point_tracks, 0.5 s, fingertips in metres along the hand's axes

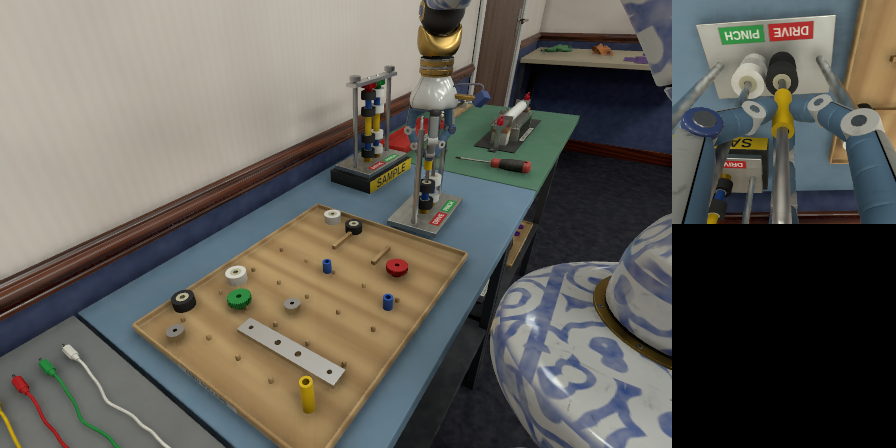R 187 -146 774, 4 86 52, -92 23 -32, 10, tips 0 -14 146, 11 6 146, -10 6 146. Base. Camera 1220, -4 -85 -52
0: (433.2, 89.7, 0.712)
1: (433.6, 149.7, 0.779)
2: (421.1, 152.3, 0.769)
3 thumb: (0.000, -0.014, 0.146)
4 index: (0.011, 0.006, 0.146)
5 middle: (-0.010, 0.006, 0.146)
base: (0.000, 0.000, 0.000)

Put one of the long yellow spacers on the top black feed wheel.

0: (434.0, 81.8, 0.705)
1: (435.5, 142.8, 0.773)
2: (420.4, 145.8, 0.761)
3 thumb: (0.000, -0.018, 0.146)
4 index: (0.015, 0.008, 0.145)
5 middle: (-0.014, 0.008, 0.145)
